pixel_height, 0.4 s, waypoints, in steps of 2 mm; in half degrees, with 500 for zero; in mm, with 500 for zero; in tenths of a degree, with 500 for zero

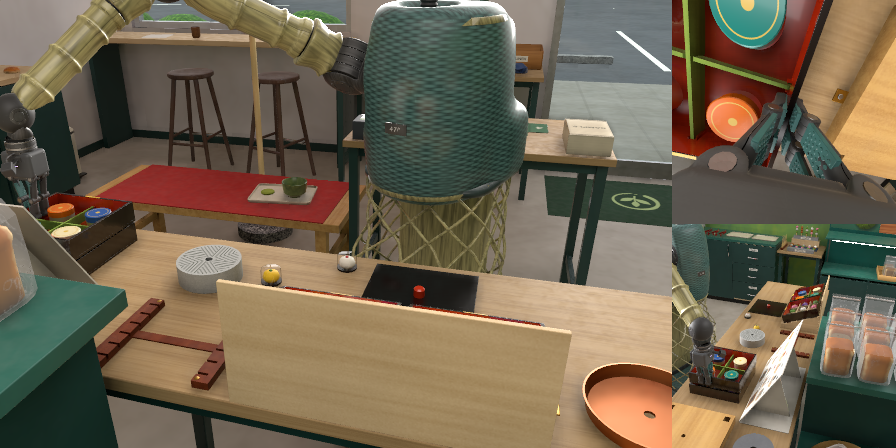R -714 533 1256, 0 100 -1, -96 1 30, 6. Base. Camera 1460, -1 42 91, 100 1 0

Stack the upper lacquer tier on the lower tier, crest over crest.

R038210463501500500494 B500500500
